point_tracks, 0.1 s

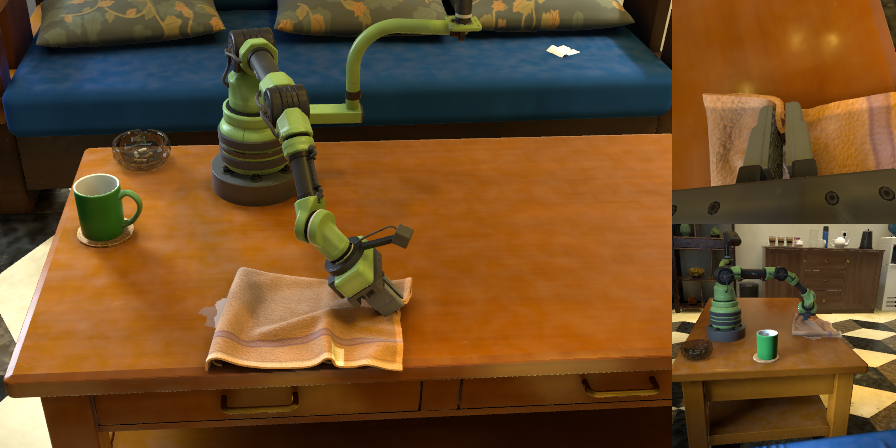R 83 121 1353, 64 66 39, -3 54 -84, 7. Camera 866, 1 -84 -54
0: (339.3, 250.9, 1.306)
1: (388.4, 295.3, 1.365)
2: (388.7, 306.1, 1.342)

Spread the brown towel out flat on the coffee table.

0: (353.7, 250.5, 1.313)
1: (404.4, 295.7, 1.365)
2: (404.3, 305.7, 1.343)
